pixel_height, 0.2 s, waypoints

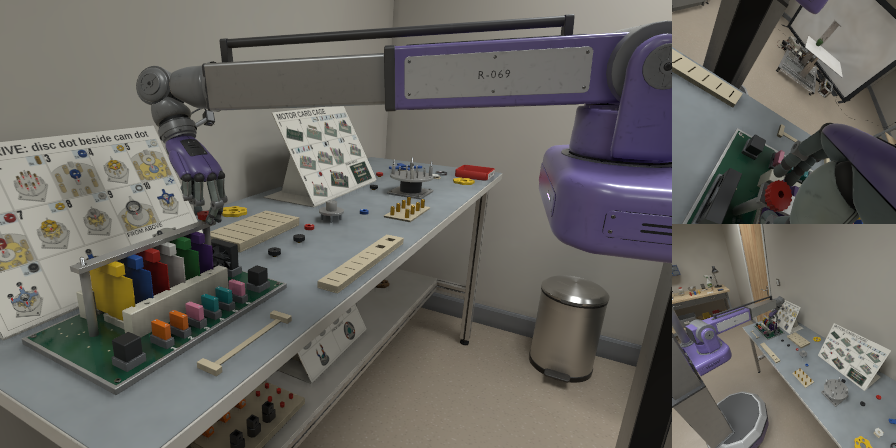R -230 253 813, -7 100 6, 74 9 -67, 34, tips 15 23 122, 23 72 123, 7 72 123, -9 32 79, -18 32 70. Base. Camera 394, 1 32 95, 100 -2 0

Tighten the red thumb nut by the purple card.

R205211141500500500498t500502500m500498500r500500500l500500500 B500500500
